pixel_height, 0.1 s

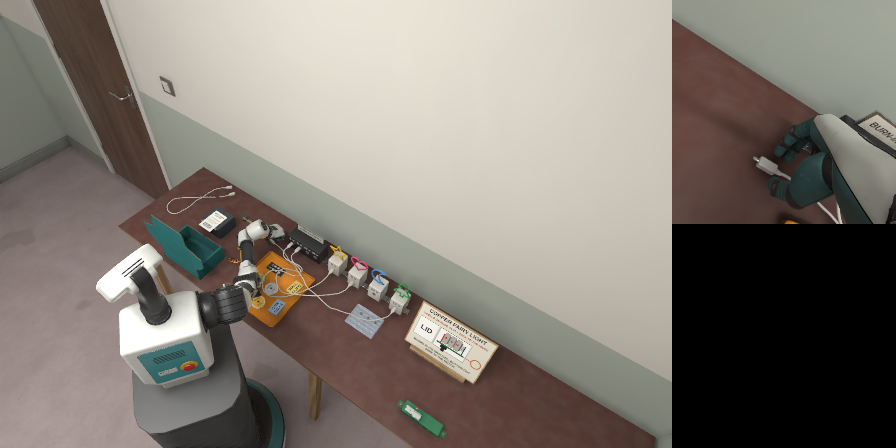R -234 1588 1254, -6 100 4, 65 0 76, 26, tips 15 26 124, 24 67 125, 6 67 125, -10 40 66, -21 39 60. Base. Camera 1617, 3 76 65, 100 -4 0

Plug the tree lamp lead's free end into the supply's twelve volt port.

R273241014501500500500t500499500i500500500m500500500r500500500l500500500 B500500500
